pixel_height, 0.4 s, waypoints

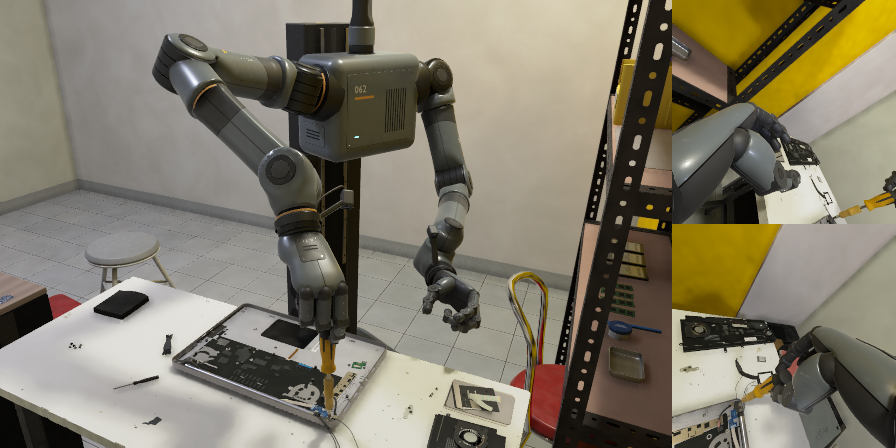R -12 406 600, 1 100 -4, 34 -4 -94, 7, tips 17 30 123, 25 62 124, 6 45 63, -14 43 56. L 196 501 794, -56 4 -83, -83 -9 55, 40, tips 16 -18 123, 26 -75 124, 6 -75 124, -13 -40 67. Camera 582, 0 38 92, 100 -1 0

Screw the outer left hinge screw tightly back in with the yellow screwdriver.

R324330178500450499493t504515496i499486494m500500500r500500500 L442313081500500500501t500500500i500500500m500501500r500500499
